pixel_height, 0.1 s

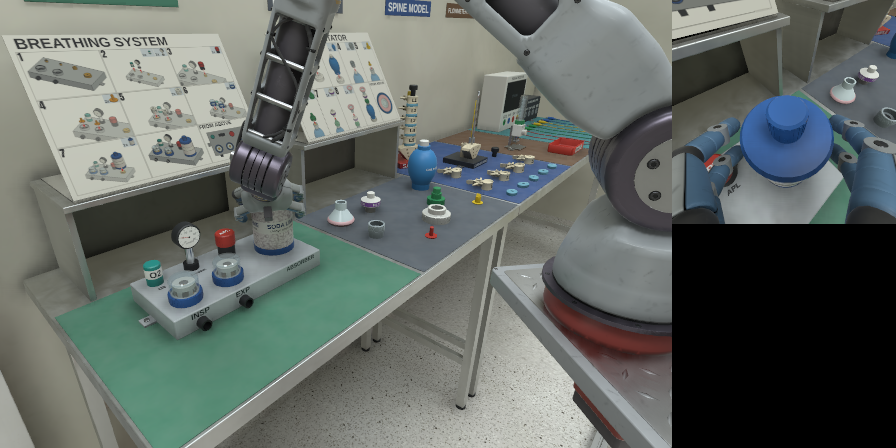R -139 338 812, -10 60 80, 99 -2 14, 98, tips 18 -56 146, 18 58 147, -18 58 147, -18 -56 147. Base. Camera 472, 0 42 91, 100 0 0

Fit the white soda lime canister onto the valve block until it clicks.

R269205142500500501498t501499500i500498500m500498500r500500500 B500500500
